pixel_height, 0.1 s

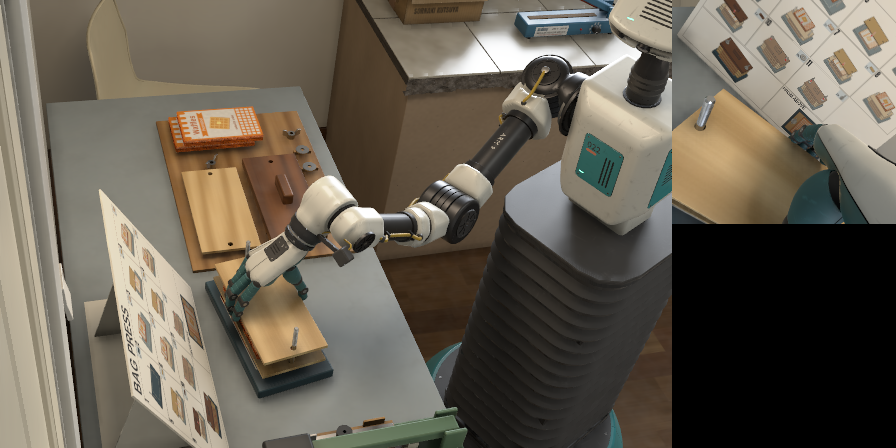R 22 1179 1084, 3 100 1, -90 3 -43, 96, tips 16 -16 121, 21 112 120, 4 111 122, -13 111 119, -27 103 103. Base. Camera 1251, 8 67 74, 99 -12 0

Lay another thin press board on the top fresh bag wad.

R268307065t499505501i500493502m500499500r500497501l500502499 B500500500
